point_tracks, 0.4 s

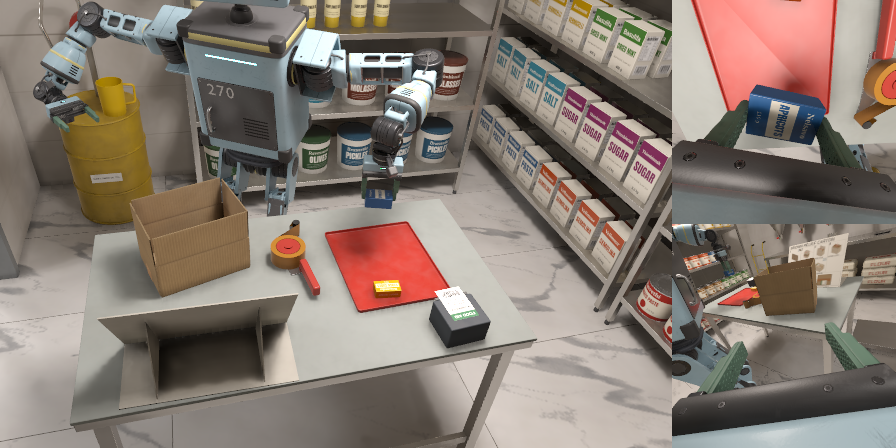R -856 -339 1797, 74 56 -37, -65 43 -63, 96. L 127 -86 1582, -6 79 61, -100 -7 -1, 79. Base. Camera 1124, 6 -79 -61
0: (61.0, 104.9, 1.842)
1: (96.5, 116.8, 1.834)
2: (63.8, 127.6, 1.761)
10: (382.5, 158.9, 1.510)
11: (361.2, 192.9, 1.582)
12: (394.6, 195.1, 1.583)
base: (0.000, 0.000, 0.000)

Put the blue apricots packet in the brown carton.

0: (60.9, 105.1, 1.842)
1: (96.4, 117.0, 1.834)
2: (63.8, 127.8, 1.761)
10: (351.8, 141.2, 1.458)
11: (333.6, 175.5, 1.537)
12: (363.2, 181.0, 1.525)
